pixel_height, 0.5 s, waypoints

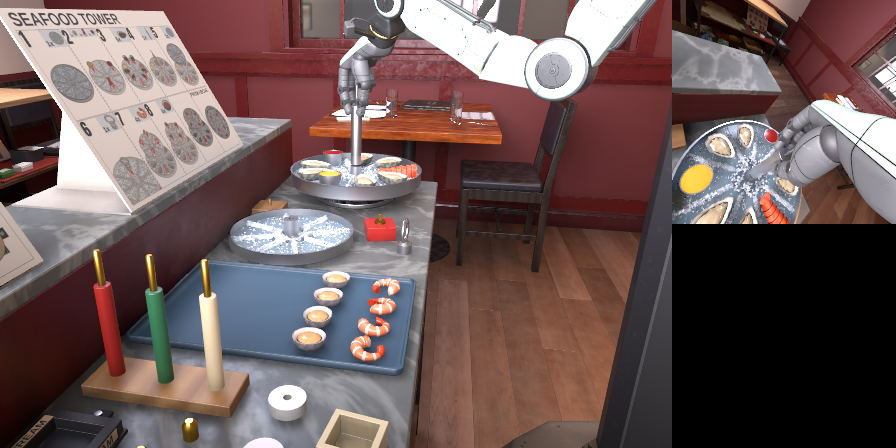R 45 191 1222, 0 100 1, -43 -1 90, 16, tips 19 38 149, 31 71 149, 8 74 150, -13 52 67. Base. Camera 404, 0 36 93, 100 0 0

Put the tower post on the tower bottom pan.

R355107212500587500485t502512496i498495498m499491496r500499500 B500500500
